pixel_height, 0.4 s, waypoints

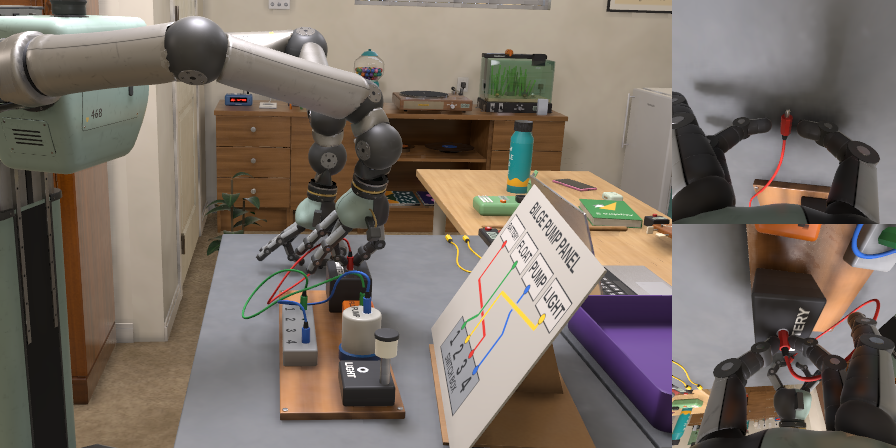R 39 452 1353, -16 94 31, -96 -7 -29, 5, tips 0 -12 144, 23 77 145, 0 11 146, -23 89 140. L -38 539 1554, -13 99 0, 99 13 -6, 26, tips 0 23 128, 23 -102 129, 0 -21 130, -23 -102 129. Base. Camera 551, 1 28 96, 100 -3 0

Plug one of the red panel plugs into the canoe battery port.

R349258097500500500495t500529483i500501499m500456468r500501499 L310270001500500500501i500500500m500500500r500500500 B500500500
